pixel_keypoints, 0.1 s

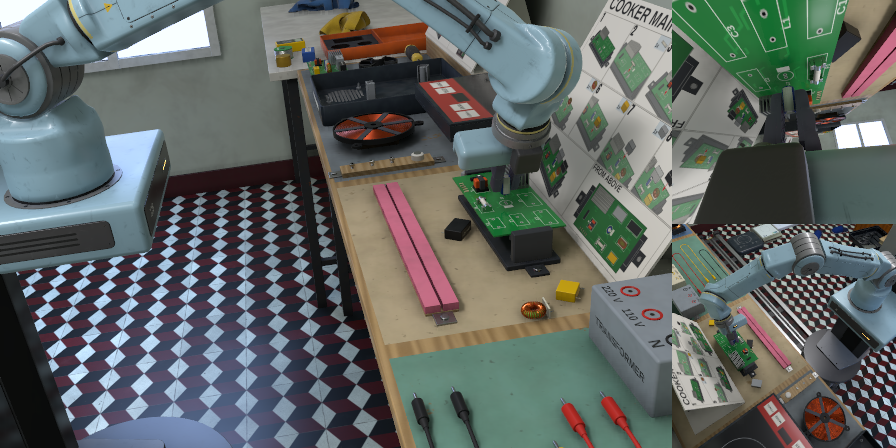R 231 -58 935, 5 62 79, -99 14 -5, 11. Camera 469, -10 -89 -45

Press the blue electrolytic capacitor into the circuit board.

R685340504678437503663440504
